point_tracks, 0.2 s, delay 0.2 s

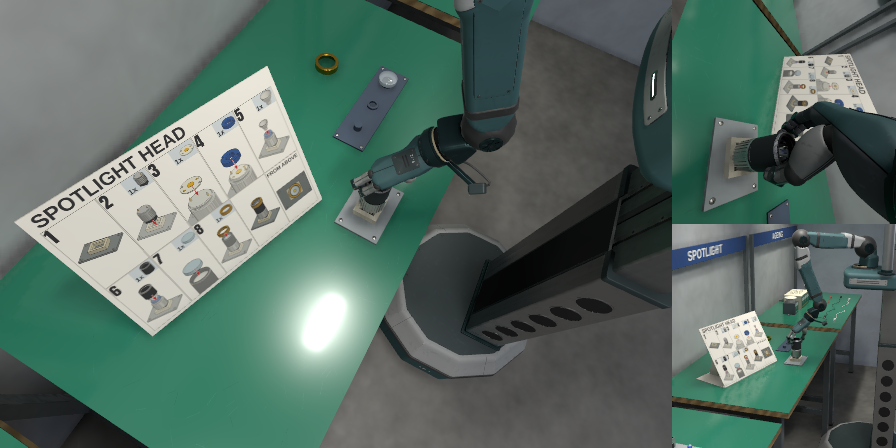R 81 -77 744, -19 11 98, -94 28 -21, 48, tips 13 14 125, 24 77 125, 7 77 125. Camera 757, 8 -39 -92
0: (399.3, 167.4, 0.627)
1: (393.3, 178.4, 0.752)
2: (361.0, 187.6, 0.737)
3: (0.013, 0.014, 0.125)
4: (0.024, 0.077, 0.125)
5: (0.007, 0.077, 0.125)

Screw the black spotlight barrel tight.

0: (394.0, 136.4, 0.645)
1: (390.3, 186.1, 0.744)
2: (364.1, 176.9, 0.747)
3: (0.016, 0.025, 0.123)
4: (0.023, 0.072, 0.125)
5: (0.007, 0.073, 0.124)
